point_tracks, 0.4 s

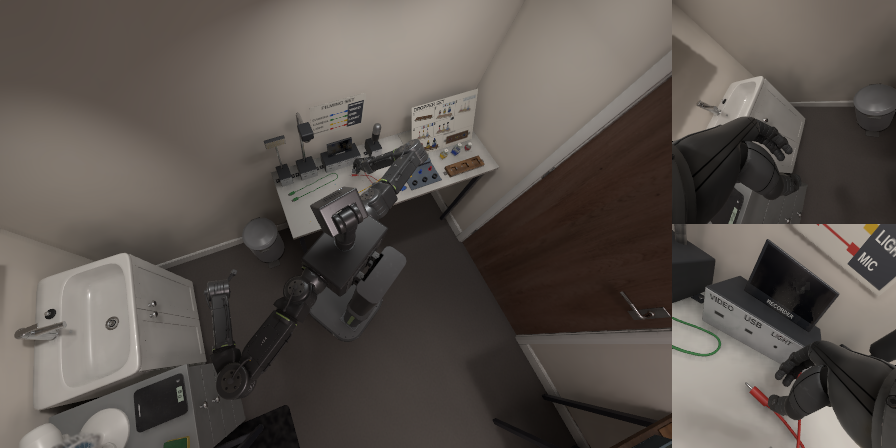R 117 -310 1619, -14 42 90, -21 -90 39, 19, tips 13 24 104, 20 56 105, 5 56 105, -9 34 56, -18 32 50. L -457 273 1148, 18 44 88, 93 21 -29, 26, tips 13 -20 104, 20 -59 105, 5 -59 105, -9 -34 56, -18 -33 50. Base. Camera 2239, 1 -39 -92
0: (359.8, 156.2, 1.511)
1: (356.1, 172.2, 1.612)
2: (354.5, 166.5, 1.627)
3: (0.013, 0.024, 0.104)
4: (0.020, 0.056, 0.105)
5: (0.005, 0.056, 0.105)
6: (-0.009, 0.034, 0.056)
7: (-0.018, 0.032, 0.050)
10: (206.4, 282.2, 1.042)
11: (228.1, 291.3, 1.141)
12: (218.9, 288.1, 1.155)
13: (0.013, -0.020, 0.104)
14: (0.020, -0.059, 0.105)
15: (0.005, -0.059, 0.105)
16: (-0.009, -0.034, 0.056)
17: (-0.018, -0.033, 0.050)
base: (0.000, 0.000, 0.000)

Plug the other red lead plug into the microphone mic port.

0: (357.9, 160.7, 1.540)
1: (354.7, 175.8, 1.642)
2: (353.7, 170.3, 1.656)
3: (0.012, 0.023, 0.105)
4: (0.020, 0.055, 0.105)
7: (-0.017, 0.032, 0.049)
17: (-0.018, -0.032, 0.050)
base: (0.000, 0.000, 0.001)
